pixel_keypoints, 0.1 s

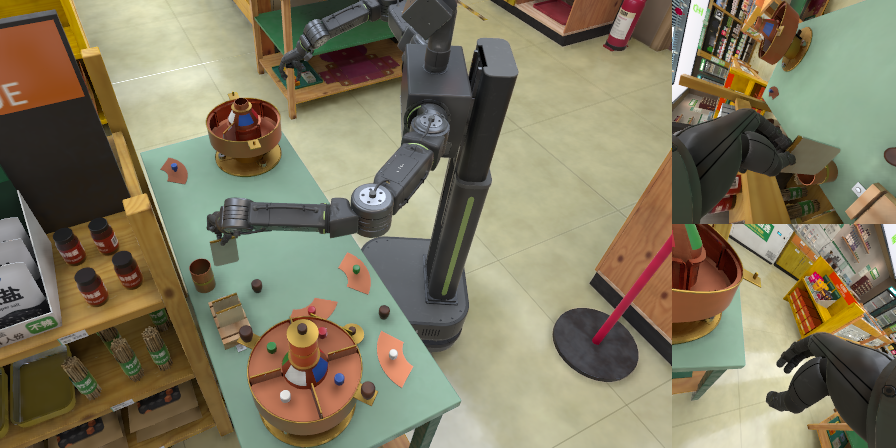R -163 -536 1845, -1 67 74, -96 -21 18, 34, tips 12 16 104, 20 62 105, 5 63 106, -8 34 56, -18 32 50. L -288 41 1286, -31 72 62, 33 69 -64, 0, tips 13 -34 104, 20 -43 106, 5 -43 105, -8 -35 48, -18 -34 44. Base. Camera 1170, 1 -68 -74

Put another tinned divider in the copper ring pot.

R453234500462282500448278500t500500500i500500500m500500500l500501500 L400432523392488523392481524t507461470i492524486m498519486r500500500l500500500
